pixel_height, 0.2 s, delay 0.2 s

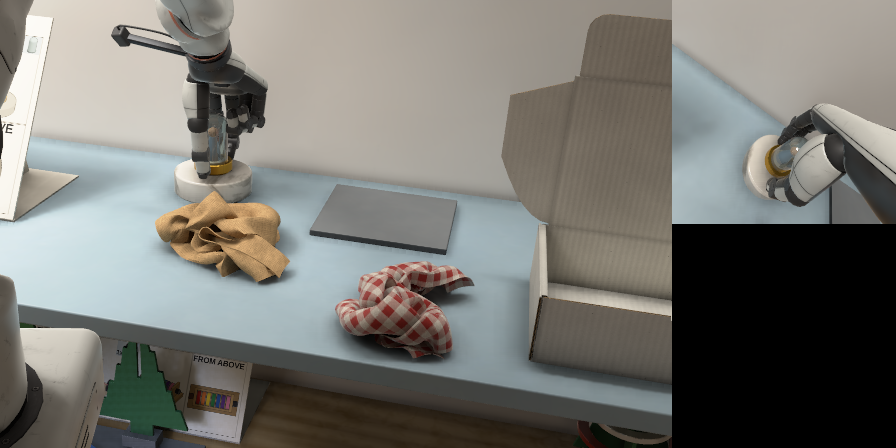R -167 473 1273, 0 100 -2, 20 2 98, 64, tips 21 24 177, 33 109 178, 9 110 178, -14 57 93, -31 55 84. Camera 531, 3 41 91, 100 -6 0

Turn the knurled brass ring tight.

R213155060501470501501t500499500i500500500m500500500r500500500l501500500
